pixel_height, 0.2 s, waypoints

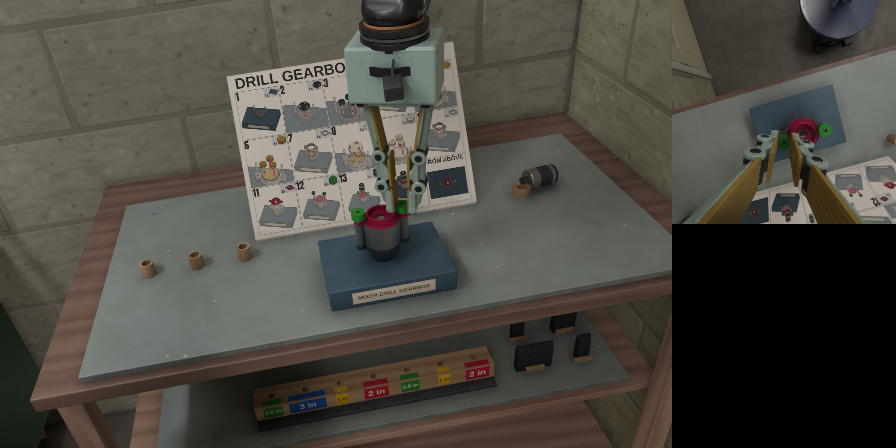R 50 478 762, 0 100 0, -96 0 27, 19. Camera 637, -6 56 82, 99 11 0

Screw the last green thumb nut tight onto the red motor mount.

R401194158500512500515
